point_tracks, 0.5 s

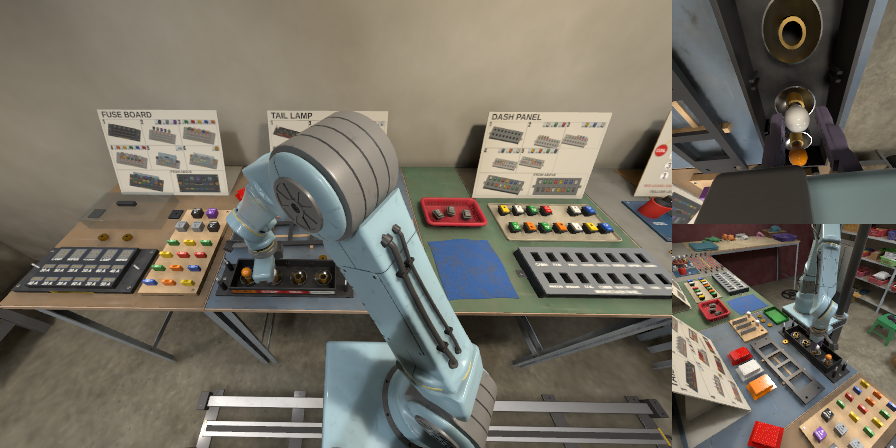R -178 119 641, 1 66 75, 11 74 -66, 32. Base. Camera 615, 0 -66 -76
0: (259.8, 239.6, 0.551)
1: (271.4, 258.1, 0.658)
2: (270.1, 274.3, 0.624)
base: (0.000, 0.000, 0.000)

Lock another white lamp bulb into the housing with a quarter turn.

0: (266.8, 219.6, 0.515)
1: (276.9, 242.7, 0.622)
2: (277.8, 258.7, 0.589)
